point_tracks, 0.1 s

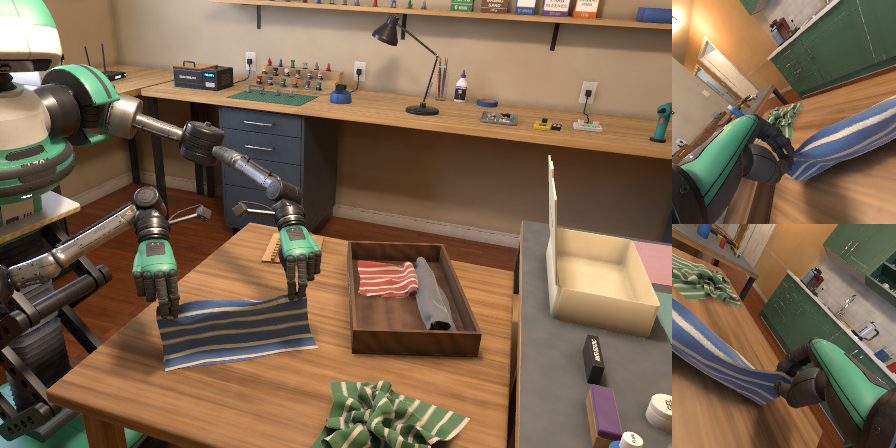R -318 165 987, 5 99 15, 32 12 -94, 0, tips 16 40 123, 24 54 125, 6 53 125, -10 43 56, -22 42 51. L -84 141 1055, 5 99 14, -32 -12 94, 0, tips 16 -40 123, 24 -55 125, 6 -54 125, -10 -42 56, -22 -42 51. Base. Camera 1425, 4 -91 -42
0: (161.8, 247.7, 0.969)
1: (168.2, 308.0, 0.996)
2: (168.4, 311.0, 0.977)
3: (0.016, 0.040, 0.123)
4: (0.024, 0.054, 0.125)
5: (0.006, 0.053, 0.125)
6: (-0.010, 0.043, 0.056)
7: (-0.022, 0.042, 0.051)
10: (290.3, 234.3, 1.038)
11: (292.7, 291.1, 1.065)
12: (295.1, 293.5, 1.046)
13: (0.016, -0.040, 0.123)
14: (0.024, -0.055, 0.125)
15: (0.006, -0.054, 0.125)
16: (-0.010, -0.042, 0.056)
17: (-0.022, -0.042, 0.051)
base: (0.000, 0.000, 0.000)

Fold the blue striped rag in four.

0: (162.3, 250.5, 0.991)
1: (169.0, 309.9, 1.015)
2: (169.2, 312.5, 0.997)
3: (0.016, 0.051, 0.119)
4: (0.022, 0.047, 0.122)
5: (0.006, 0.048, 0.122)
6: (-0.010, 0.044, 0.055)
7: (-0.021, 0.041, 0.052)
10: (288.4, 237.1, 1.061)
11: (290.6, 293.2, 1.084)
12: (293.0, 295.4, 1.065)
13: (0.016, -0.051, 0.119)
14: (0.022, -0.048, 0.123)
15: (0.006, -0.047, 0.122)
16: (-0.011, -0.042, 0.056)
